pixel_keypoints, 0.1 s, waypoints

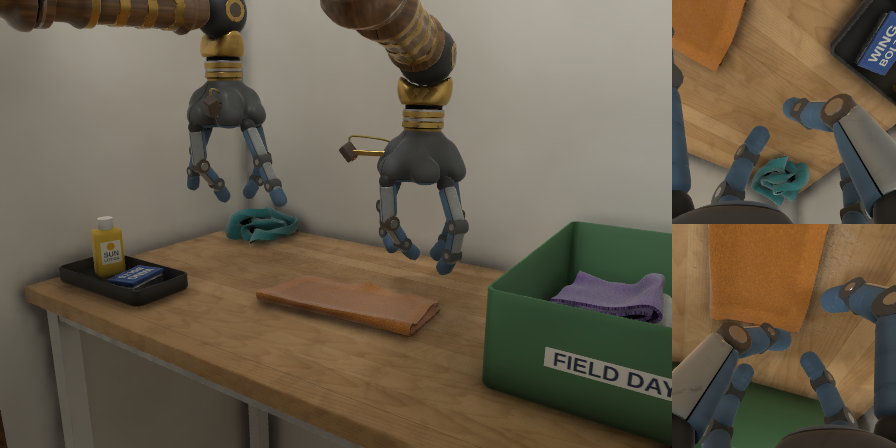R 120 41 845, -3 98 21, 87 -8 49, 24, tips 0 -4 174, 59 0 179, 0 40 180, -65 0 179. L -177 -56 943, 1 97 25, -70 18 -69, 29, tips 0 12 179, 129 0 171, 0 -37 180, -116 0 177. Base. Camera 339, 0 -97 -25

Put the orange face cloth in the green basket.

R580418498563540498589534499t500499501i499500500m500502499r500500500 L384333501373444495400439500i500500500m500499500r499500500 B500500500
